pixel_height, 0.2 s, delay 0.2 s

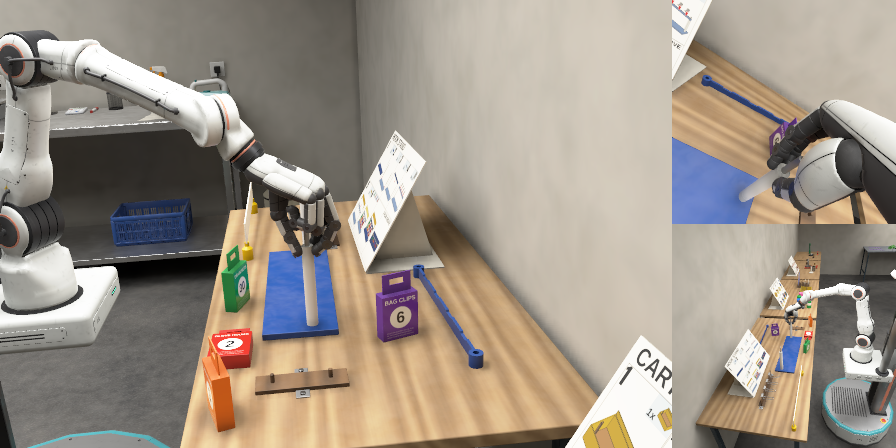R -84 432 1213, 4 100 1, 100 -4 -3, 10, tips 15 52 176, 37 78 178, 14 89 178, -14 59 88, -30 58 80. Base. Camera 616, -2 31 95, 100 5 0

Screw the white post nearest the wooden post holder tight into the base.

R304245183500500500490t513519493i491498496m492482496r500500500l500500499 B500500500
